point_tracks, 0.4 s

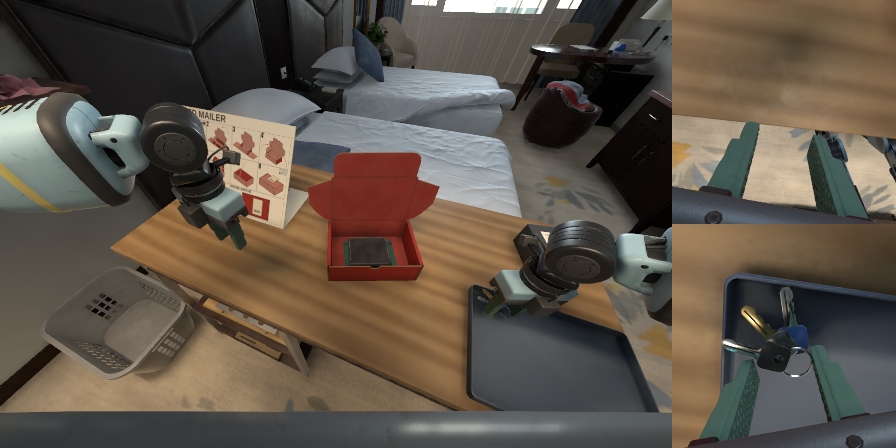R 359 184 481, 0 69 72, 100 1 -2, 43. L -210 28 448, 0 68 73, 88 35 -33, 40. Base. Head 0 47. Camera 527, 0 -68 -73
0: (538.3, 280.3, 0.395)
1: (487.0, 308.2, 0.482)
2: (516.7, 308.8, 0.481)
10: (204.0, 189.6, 0.360)
11: (241.1, 242.6, 0.438)
12: (219.2, 231.6, 0.458)
base: (0.000, 0.000, 0.000)
head: (0.000, 0.819)

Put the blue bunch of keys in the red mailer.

0: (549.4, 261.8, 0.367)
1: (497.2, 295.1, 0.455)
2: (520.3, 295.5, 0.454)
10: (203.7, 189.6, 0.360)
11: (240.9, 242.7, 0.438)
12: (219.0, 231.6, 0.458)
